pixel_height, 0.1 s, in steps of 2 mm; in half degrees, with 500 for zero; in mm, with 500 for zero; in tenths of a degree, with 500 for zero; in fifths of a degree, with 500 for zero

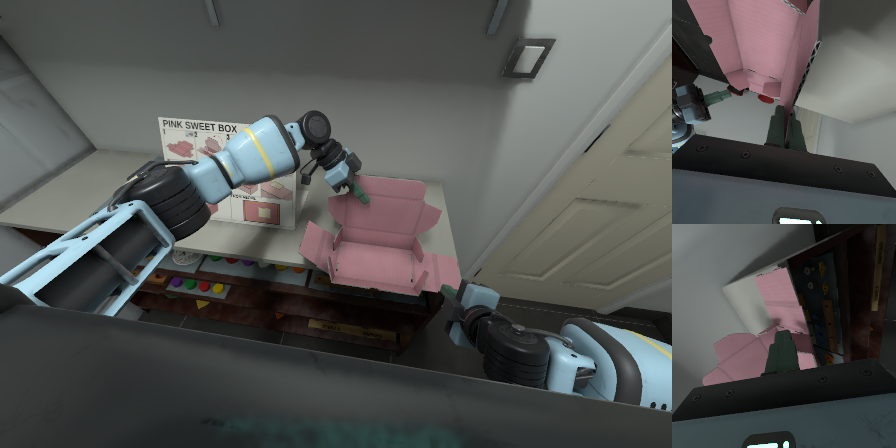R 252 501 239, 2 63 78, -23 76 -61, 0. L 74 412 453, 62 76 -20, 16 12 98, 3. Base. Head 9 49. Camera 1418, 0 75 66, 100 0 0

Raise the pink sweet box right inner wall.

R448292454510498497535 L364197503500500500497 B500500500
